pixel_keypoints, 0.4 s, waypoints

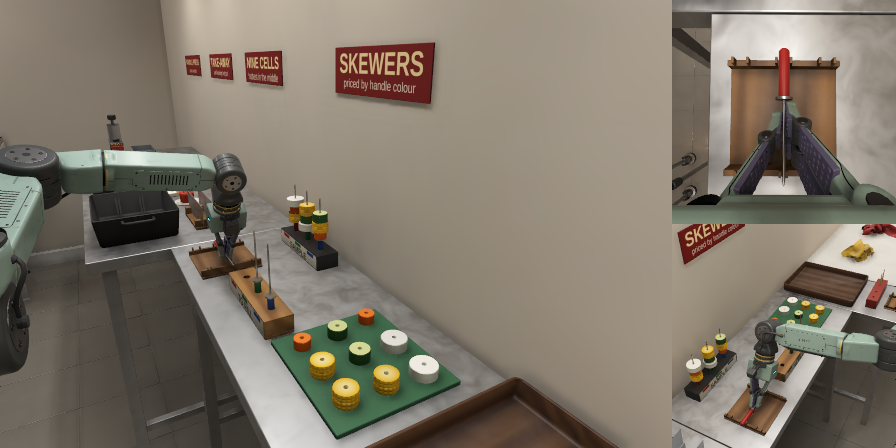R -286 68 1124, -20 73 65, 87 -17 46, 3. Camera 489, 0 -94 -35

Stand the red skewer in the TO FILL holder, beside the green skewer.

R390484499385537501391536497
